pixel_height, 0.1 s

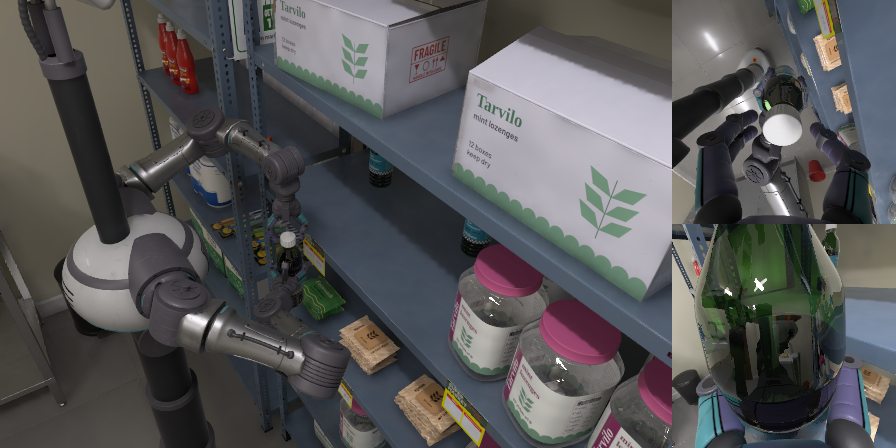R -89 814 905, 16 7 99, 99 0 -16, 34, tips 0 -27 95, 8 18 96, -8 19 96. L -93 716 883, 1 100 0, 100 -1 4, 43, tips 0 28 96, 8 -26 97, -8 -27 97. Camera 837, 1 61 79, 100 -1 0

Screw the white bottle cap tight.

R293263025500501500485t500526493i500474489m500472486 L286228139500500500510t500505500i500494500m500495500
